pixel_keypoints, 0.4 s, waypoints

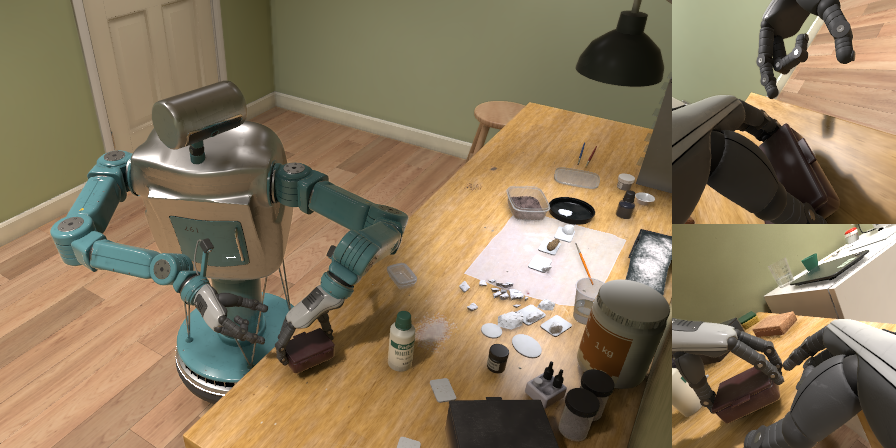R -151 198 1190, 93 30 23, 3 55 -83, 51, tips 16 2 124, 15 91 125, 6 44 74. L -58 240 1181, 0 84 55, 85 -29 44, 90, tips 15 5 125, 21 -100 125, 4 -99 126. Camera 901, 1 -83 -55

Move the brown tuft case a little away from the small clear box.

R365623500425628502422667498t500500500i500500500m500500500 L466625492485676496450713489t500489502i500509502m500503500
